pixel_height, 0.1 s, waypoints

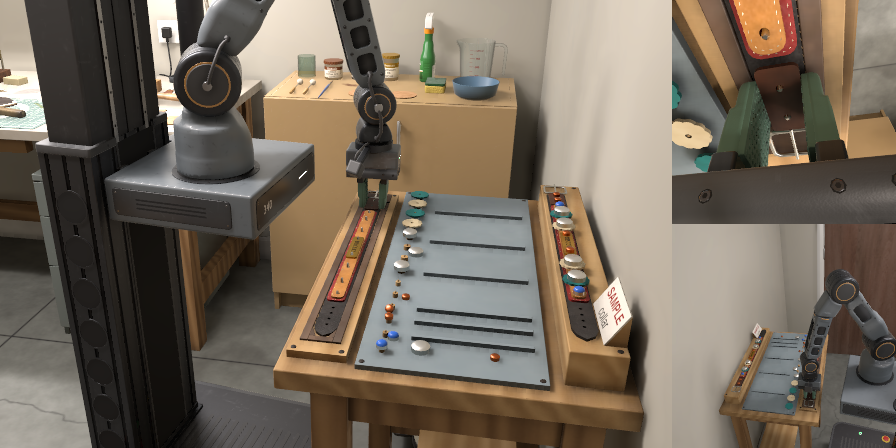R 67 506 1255, 0 100 0, -98 0 19, 26. Base. Camera 528, 0 41 91, 100 1 0

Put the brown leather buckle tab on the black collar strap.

R372199020500501500489 B500500500
